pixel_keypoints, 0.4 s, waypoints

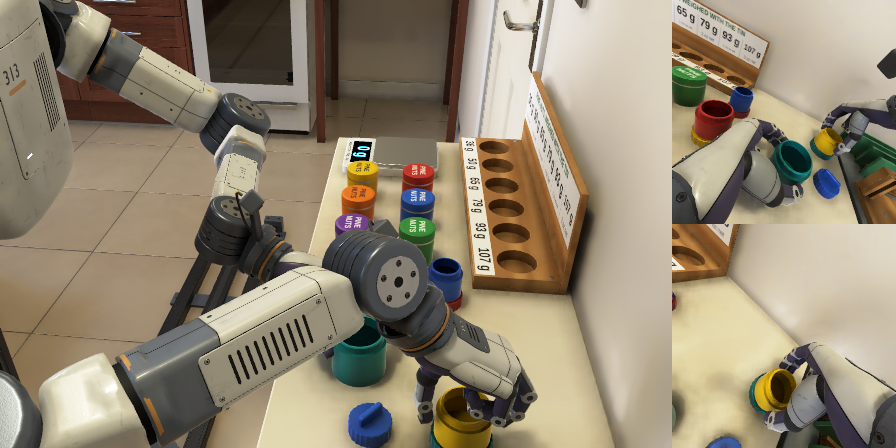R 137 194 678, 0 84 54, 100 -3 5, 64, tips 15 5 124, 23 83 125, 6 83 125, -10 40 66, -21 39 60. L 24 139 787, 35 82 -45, -92 21 -33, 63, tips 16 -8 124, 24 -85 125, 6 -88 125, -10 -40 66, -22 -39 60. Base. Camera 582, 0 -84 -54

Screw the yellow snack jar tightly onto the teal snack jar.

R642647500601779501657775499t500507500i500494500m501494500r500500499l500500500 L485548501494685505545662498t500488500i499506500m500506500r500500500l500500500 B500501500
